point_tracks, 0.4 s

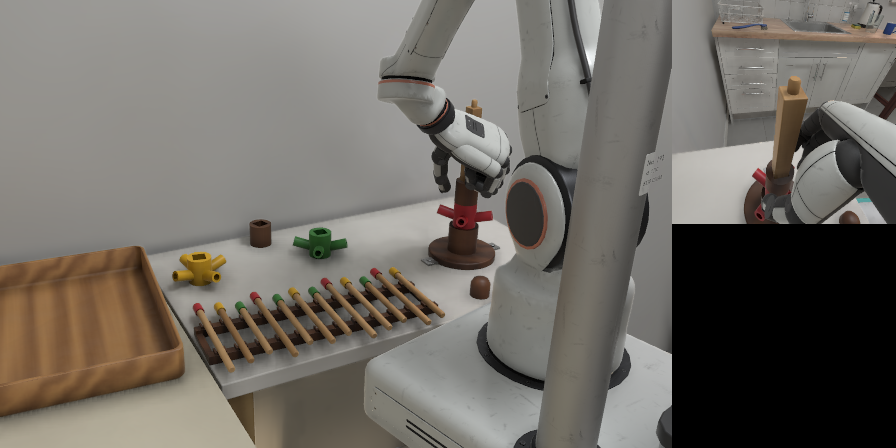R 241 -71 1348, -1 62 78, 100 5 -3, 37, tips 22 26 176, 21 107 178, 9 62 104, -14 58 90, -31 56 82. Base. Camera 617, 2 -92 -40
0: (477.3, 137.4, 1.254)
1: (451.3, 183.3, 1.349)
2: (482.5, 184.8, 1.347)
3: (0.022, 0.026, 0.176)
4: (0.021, 0.107, 0.178)
5: (0.009, 0.062, 0.104)
6: (-0.014, 0.058, 0.090)
7: (-0.031, 0.056, 0.082)
base: (0.000, 0.000, 0.000)

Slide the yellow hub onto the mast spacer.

0: (477.6, 136.2, 1.252)
1: (451.5, 182.3, 1.347)
2: (482.7, 183.8, 1.346)
4: (0.021, 0.106, 0.178)
5: (0.009, 0.062, 0.105)
6: (-0.014, 0.058, 0.093)
7: (-0.031, 0.056, 0.084)
